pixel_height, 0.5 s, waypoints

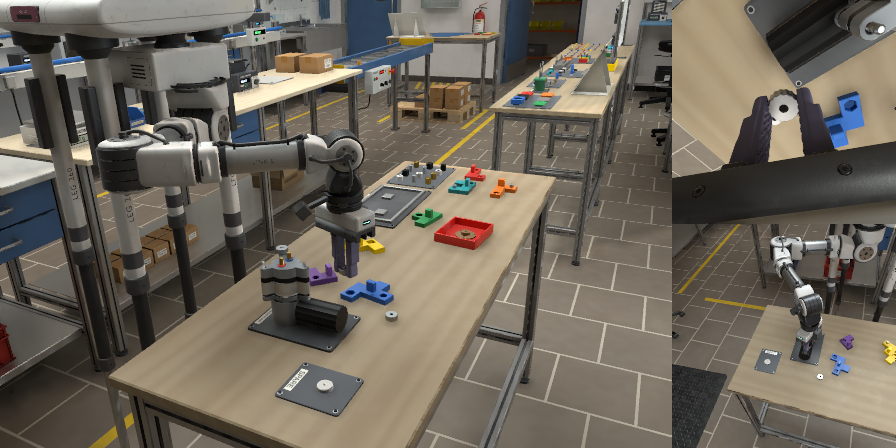R 0 491 966, -1 100 0, -67 0 74, 23. Base. Camera 628, -1 39 92, 100 4 0

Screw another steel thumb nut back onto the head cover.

R303243178501430501495 B500500500
